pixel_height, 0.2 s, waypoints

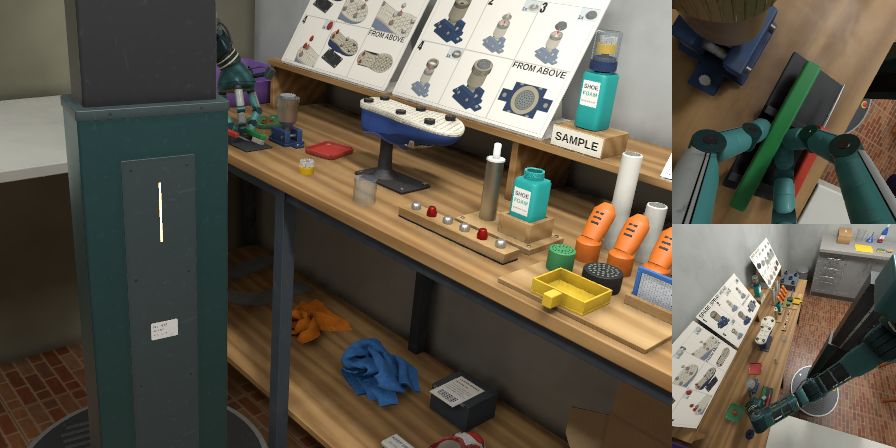R -200 475 1729, 17 92 -35, -75 -10 -65, 8, tips 0 -23 155, 6 4 148, -5 3 149. Base. Camera 504, 2 38 93, 100 -6 0

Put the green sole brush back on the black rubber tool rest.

R241128029500500500492t500508493i494497495m506497495 B500500500
